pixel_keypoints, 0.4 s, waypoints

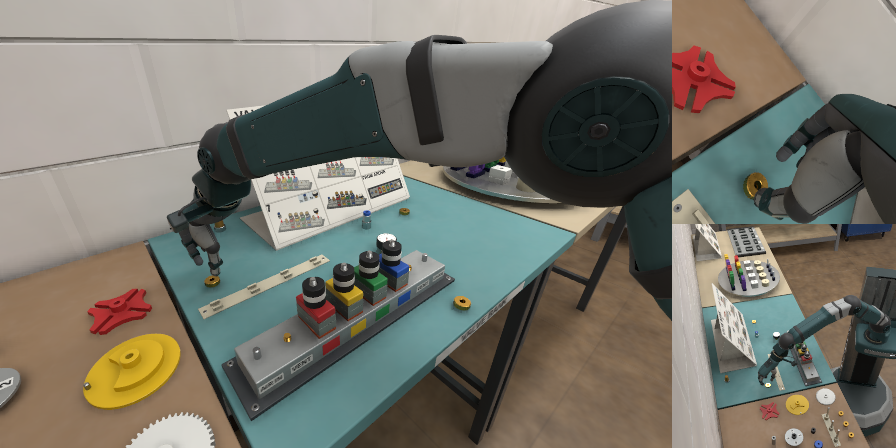R -225 68 545, 2 88 48, -79 -28 55, 20, tips 15 22 124, 15 71 126, 6 44 74. Base. Camera 360, -2 -88 -47

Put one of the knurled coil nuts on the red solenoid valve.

R360489526382584524369572523t500500500i500500500m500500500 B500500500
